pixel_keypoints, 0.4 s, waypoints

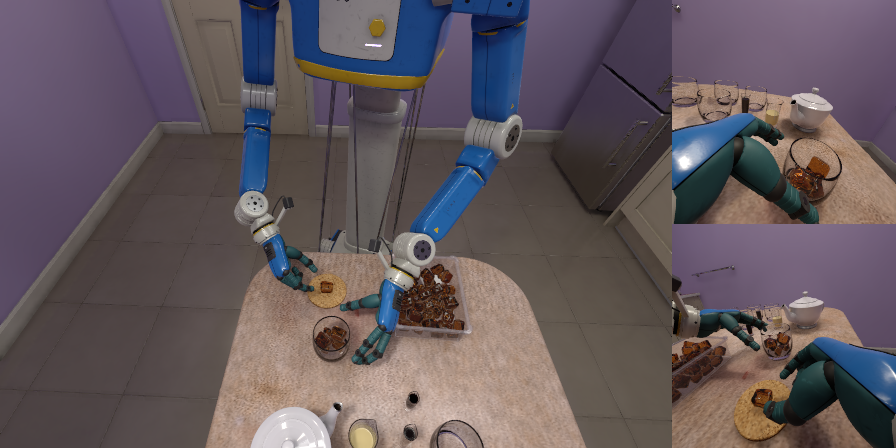R -61 132 812, 74 51 44, -10 73 -68, 24, tips 15 20 124, 16 74 125, 6 44 74. L 32 228 706, -77 55 33, -22 -71 66, 96, tips 15 12 123, 21 -106 124, 4 -106 125. Base. Camera 740, 0 -68 -73

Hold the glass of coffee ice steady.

R450558527490578527487604522t500496500i500502500m500500501 L542634523492637521503712523
